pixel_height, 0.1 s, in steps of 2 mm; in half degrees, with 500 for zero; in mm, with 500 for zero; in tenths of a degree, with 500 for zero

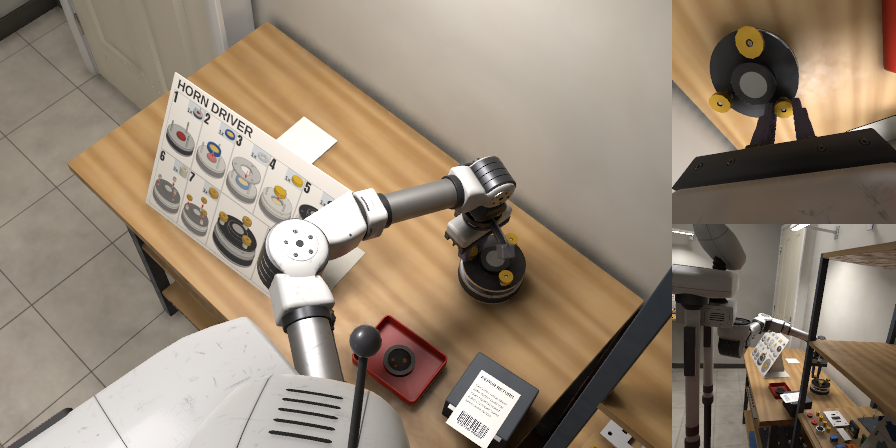R 229 1303 739, -1 100 1, -80 0 -60, 23. Base. Camera 2195, -1 85 52, 100 1 0

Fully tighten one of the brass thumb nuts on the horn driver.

R470249446499524500489 B500500500
